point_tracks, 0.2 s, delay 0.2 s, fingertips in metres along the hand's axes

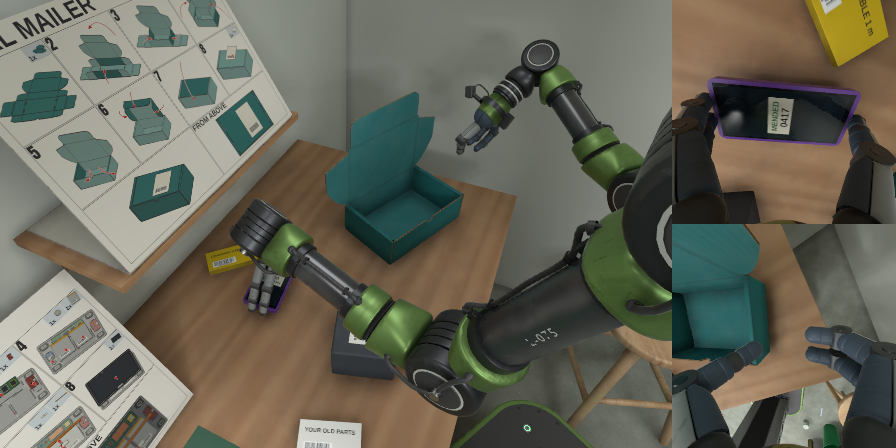R 306 -174 1042, -32 62 72, 72 -34 61, 42, tips 0 -30 129, 12 29 131, -12 29 131. L -129 107 905, -14 66 73, 28 -69 67, 126, tips 0 80 143, 12 -80 143, -12 -80 143. Camera 740, -1 -71 -70
0: (493.4, 108.5, 0.956)
1: (457.0, 152.6, 1.023)
2: (471.1, 146.5, 1.061)
3 thumb: (0.000, -0.030, 0.129)
4 index: (0.012, 0.029, 0.131)
5 middle: (-0.012, 0.029, 0.131)
10: (274.1, 237.9, 0.816)
11: (284.8, 249.5, 0.954)
12: (258.0, 304.1, 0.855)
13 thumb: (0.000, 0.080, 0.143)
14 index: (0.012, -0.080, 0.143)
15 middle: (-0.012, -0.080, 0.143)

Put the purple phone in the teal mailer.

0: (493.7, 108.5, 0.956)
1: (457.3, 152.6, 1.023)
2: (471.3, 146.5, 1.061)
3 thumb: (0.000, -0.031, 0.130)
5 middle: (-0.012, 0.029, 0.130)
10: (278.3, 233.6, 0.802)
11: (286.4, 244.9, 0.939)
12: (259.4, 300.1, 0.842)
13 thumb: (0.000, 0.063, 0.149)
14 index: (0.012, -0.067, 0.148)
15 middle: (-0.012, -0.066, 0.149)
